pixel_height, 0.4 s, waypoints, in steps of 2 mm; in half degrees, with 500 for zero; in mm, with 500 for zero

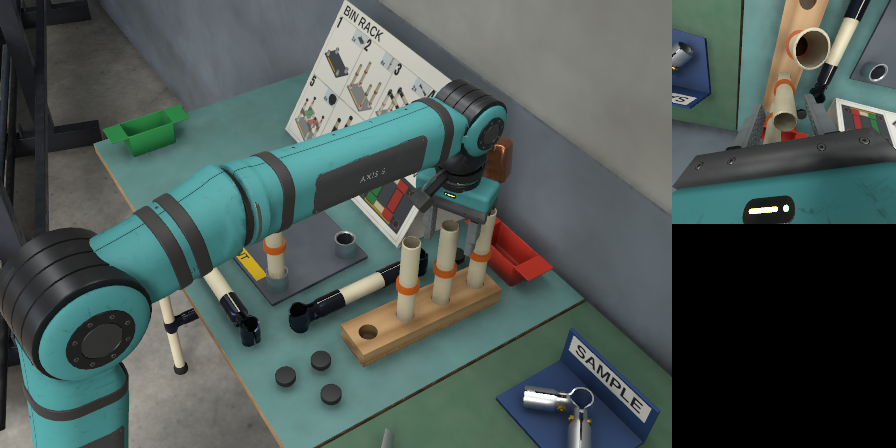R 170 827 834, 0 100 0, -86 0 51, 56. Camera 1798, 0 69 72, 100 0 0

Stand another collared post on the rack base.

R449237486499500500444
